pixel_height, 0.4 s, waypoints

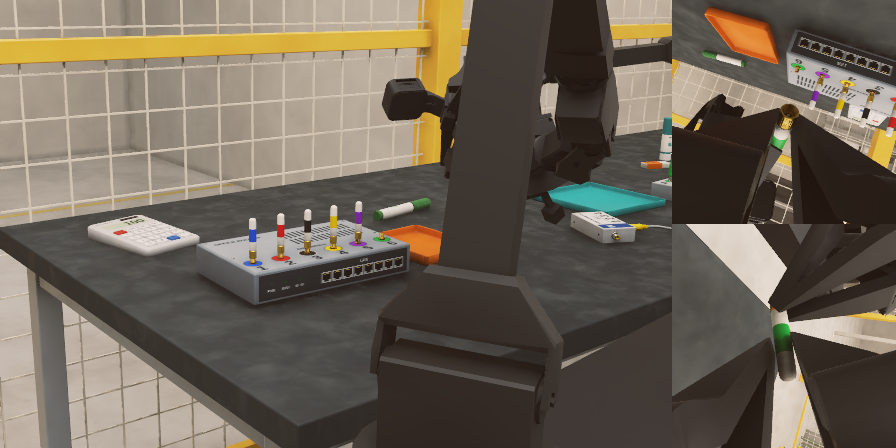R 156 213 1003, -14 49 -86, 14 -85 -50, 10. L 170 222 969, -32 49 81, -89 12 -43, 8. Camera 376, 0 26 97, 100 -2 0

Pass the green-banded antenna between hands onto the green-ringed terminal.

R467178161500501500490 L483192153500500500492
